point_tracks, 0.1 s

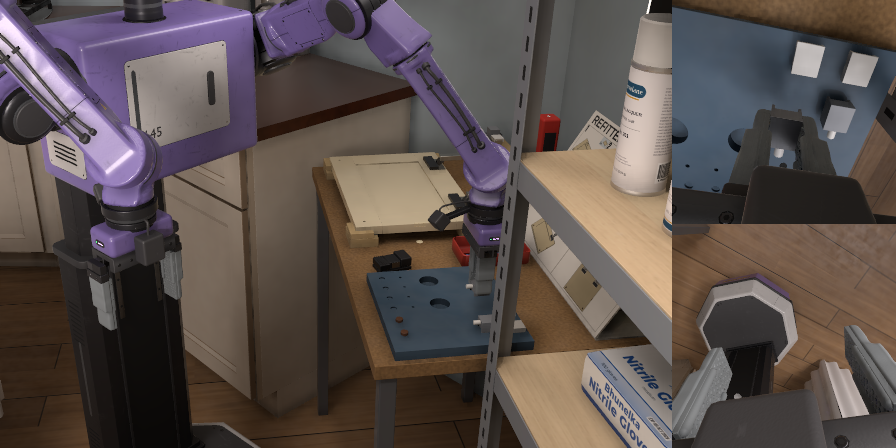R -262 105 1071, -1 90 44, -67 32 -66, 94. L 248 100 1368, 0 90 44, 14 43 -89, 23. Base. Camera 1548, 1 -90 -44
0: (130.7, 221.3, 1.018)
1: (174.4, 285.5, 1.109)
2: (103.3, 318.4, 1.033)
10: (485.1, 218.1, 1.316)
11: (483.1, 287.4, 1.349)
12: (475.5, 275.0, 1.387)
base: (0.000, 0.000, 0.000)

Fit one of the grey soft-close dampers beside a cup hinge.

0: (130.8, 220.9, 1.018)
1: (174.4, 285.2, 1.109)
2: (103.3, 318.0, 1.033)
10: (486.2, 183.7, 1.349)
11: (481.9, 249.2, 1.393)
12: (478.4, 243.8, 1.411)
